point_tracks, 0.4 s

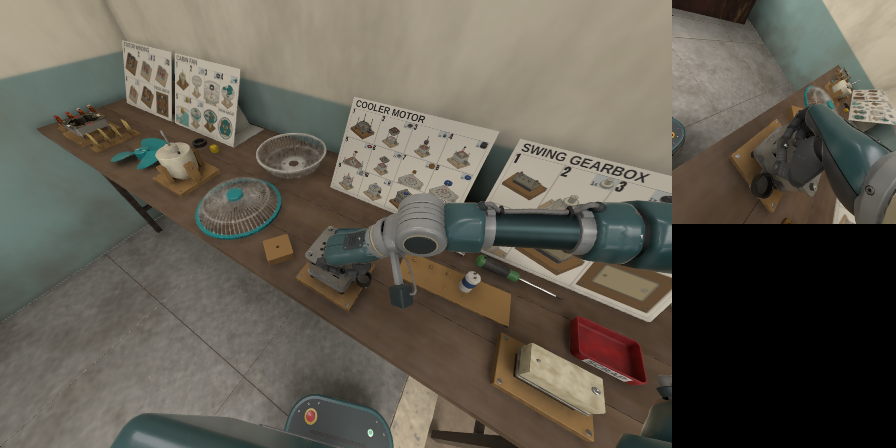R 12 104 502, -3 55 83, -98 -17 7, 8, tips 18 31 107, 18 63 108, 7 43 74, -10 40 66, -22 39 60. Base. Camera 564, 0 -65 -76
0: (344.3, 245.2, 0.402)
1: (347.0, 272.6, 0.501)
2: (334.4, 270.3, 0.503)
3: (0.018, 0.031, 0.107)
4: (0.018, 0.063, 0.108)
5: (0.007, 0.043, 0.074)
6: (-0.010, 0.040, 0.066)
7: (-0.022, 0.039, 0.060)
base: (0.000, 0.000, 0.000)

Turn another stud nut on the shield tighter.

0: (344.6, 227.2, 0.374)
1: (348.1, 259.5, 0.473)
2: (334.0, 258.6, 0.474)
3: (0.018, 0.030, 0.106)
4: (0.017, 0.063, 0.108)
6: (-0.010, 0.041, 0.067)
7: (-0.021, 0.039, 0.060)
